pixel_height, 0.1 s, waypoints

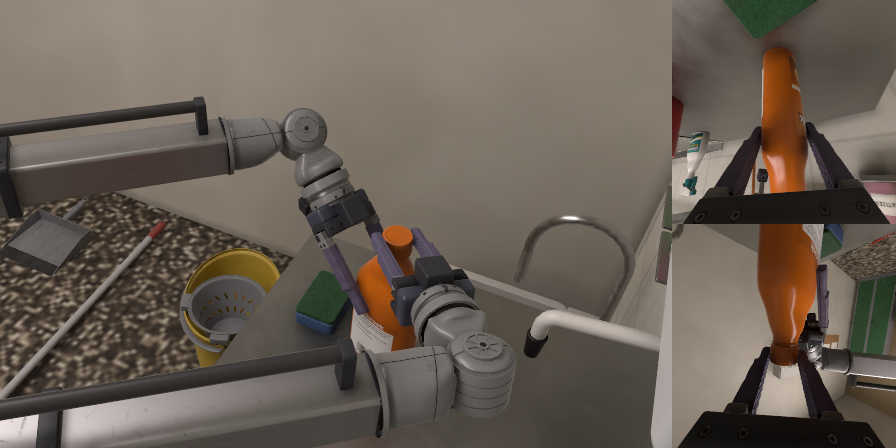R 105 546 596, -22 19 96, -97 0 -23, 38. L 94 657 610, 48 66 -58, 77 0 64, 60. Camera 793, 3 66 75, 100 -5 0

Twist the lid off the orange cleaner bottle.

R397240246500501500517 L379292137500500500490
